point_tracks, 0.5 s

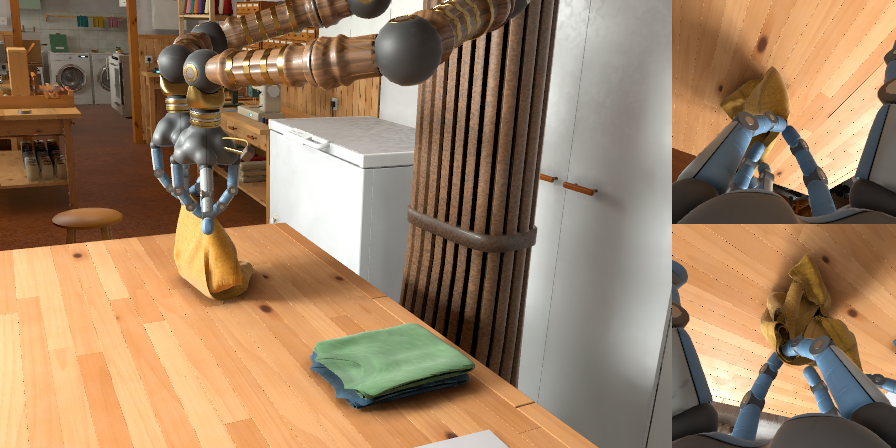R -338 -70 1517, 2 98 21, 20 20 -96, 182, tips 0 -142 158, 9 0 175, 0 60 179, -10 0 175. L -265 -26 1376, -6 93 36, 20 36 -91, 191, tips 0 151 152, 9 0 175, 0 -60 179, -9 0 175. Base. Camera 1440, 3 -96 -28
0: (181.0, 138.1, 1.492)
1: (184.9, 185.1, 1.614)
2: (183.8, 199.2, 1.420)
3: (0.000, -0.142, 0.158)
4: (0.009, 0.000, 0.175)
5: (0.000, 0.060, 0.179)
6: (-0.010, 0.000, 0.175)
10: (204.8, 153.4, 1.334)
11: (206.4, 229.6, 1.280)
12: (203.9, 193.8, 1.473)
13: (0.000, 0.151, 0.152)
14: (0.009, 0.000, 0.175)
15: (0.000, -0.060, 0.179)
16: (-0.009, 0.000, 0.175)
base: (0.000, 0.000, 0.000)

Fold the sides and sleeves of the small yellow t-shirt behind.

0: (183.6, 136.5, 1.494)
1: (187.1, 183.6, 1.616)
2: (186.3, 197.5, 1.422)
4: (-0.003, 0.000, 0.167)
6: (0.002, 0.000, 0.168)
10: (207.5, 151.6, 1.335)
11: (209.0, 227.5, 1.282)
12: (206.2, 192.1, 1.474)
14: (-0.003, 0.000, 0.167)
16: (0.003, 0.000, 0.167)
base: (0.007, -0.001, 0.000)
